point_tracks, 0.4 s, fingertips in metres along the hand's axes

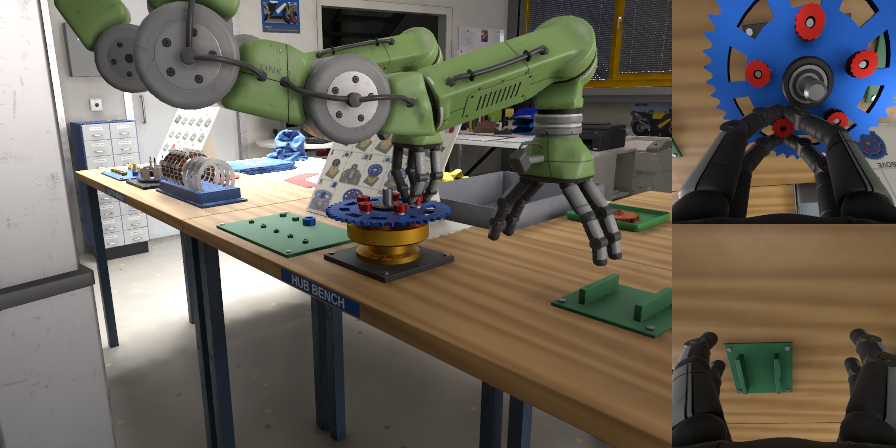R 299 27 761, 3 97 24, -60 -17 78, 126, tips 19 -81 143, 18 80 143, -18 81 143, -18 -81 143. L 151 -55 1026, 3 97 24, -51 -20 84, 0, tips 19 6 147, 18 -8 148, -18 -7 148, -18 7 147. Base. Camera 1183, -3 -97 -25
0: (554.5, 156.2, 0.731)
1: (600.2, 253.3, 0.704)
2: (504.9, 232.2, 0.818)
3 thumb: (0.019, -0.081, 0.143)
4 index: (0.018, 0.080, 0.143)
5 middle: (-0.018, 0.081, 0.143)
6 ring: (-0.018, -0.081, 0.143)
10: (415.5, 129.3, 0.997)
11: (411.5, 192.8, 1.035)
12: (418.1, 194.4, 1.018)
13 thumb: (0.019, 0.006, 0.147)
14 index: (0.018, -0.008, 0.148)
15 middle: (-0.018, -0.007, 0.148)
16 ring: (-0.018, 0.007, 0.147)
base: (0.000, 0.000, 0.000)

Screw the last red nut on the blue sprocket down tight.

0: (554.4, 156.2, 0.732)
1: (600.1, 253.3, 0.704)
2: (504.8, 232.1, 0.818)
4 index: (0.018, 0.081, 0.142)
6 ring: (-0.018, -0.080, 0.143)
10: (415.8, 129.8, 0.996)
11: (415.9, 193.1, 1.035)
12: (413.8, 195.1, 1.017)
13 thumb: (0.019, -0.011, 0.138)
14 index: (0.018, 0.019, 0.133)
15 middle: (-0.018, 0.018, 0.134)
16 ring: (-0.018, -0.016, 0.134)
